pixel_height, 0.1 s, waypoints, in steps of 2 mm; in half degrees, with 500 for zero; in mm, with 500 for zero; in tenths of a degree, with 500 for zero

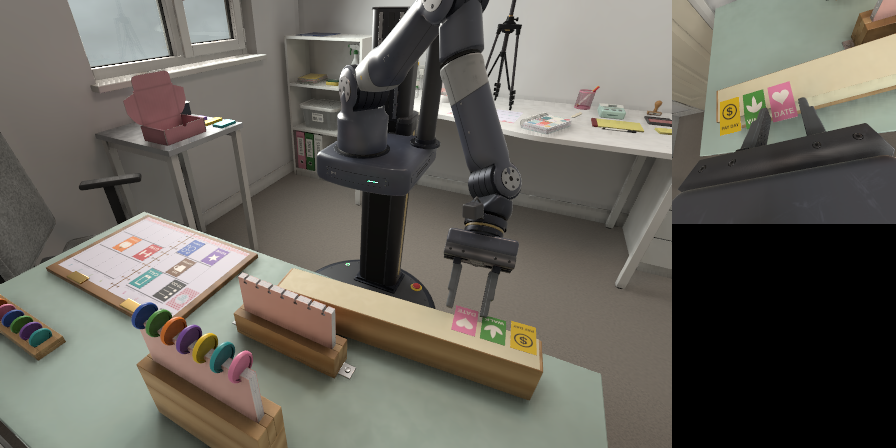R 214 430 429, -30 67 -68, -91 0 41, 42. Base. Camera 1293, -1 53 85, 100 1 0

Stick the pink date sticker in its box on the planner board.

R466308427501500500500 B500499500
